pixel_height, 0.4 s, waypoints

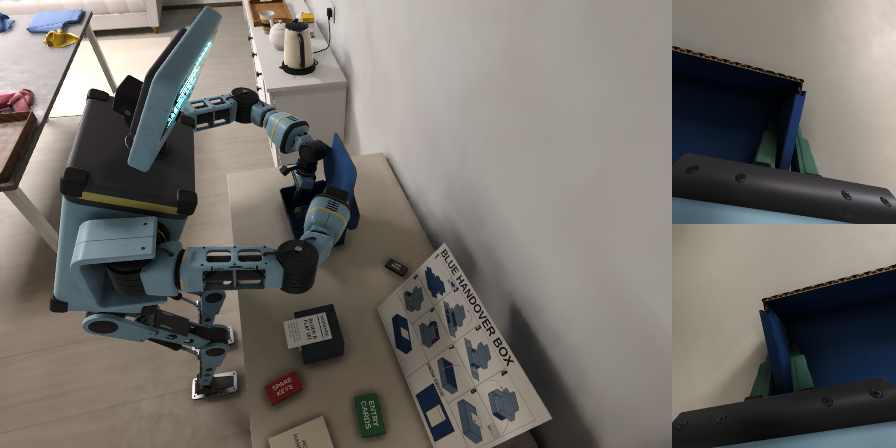R -50 973 757, -31 94 -14, -31 4 95, 16. L -126 973 986, -34 94 -8, -30 -3 95, 16. Base. Camera 997, 2 75 66, 100 -3 0

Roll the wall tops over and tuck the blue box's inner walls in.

R312250008496500502499 L293199009502501503499 B500500500
